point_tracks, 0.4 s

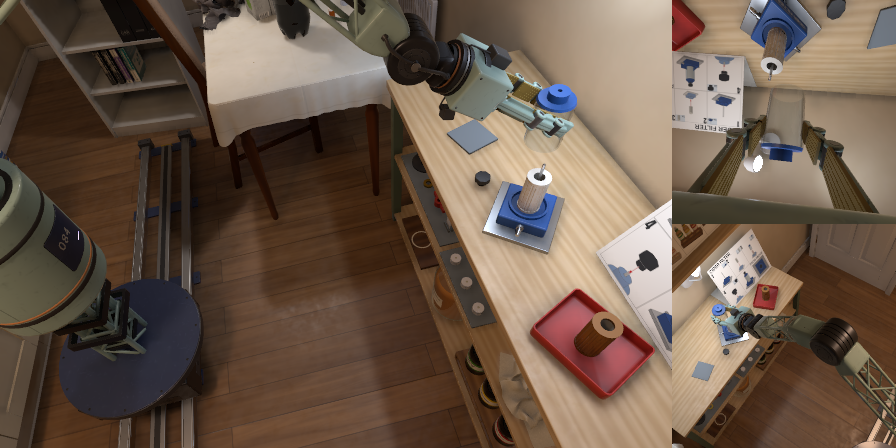R 416 -217 844, 89 19 42, -10 -81 58, 70. Camera 887, -11 -58 -81
0: (504.2, 91.8, 0.793)
1: (557.9, 127.2, 0.818)
2: (540.0, 96.8, 0.870)

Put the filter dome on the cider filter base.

0: (508.8, 109.1, 0.779)
1: (561.7, 144.9, 0.805)
2: (546.8, 116.1, 0.852)
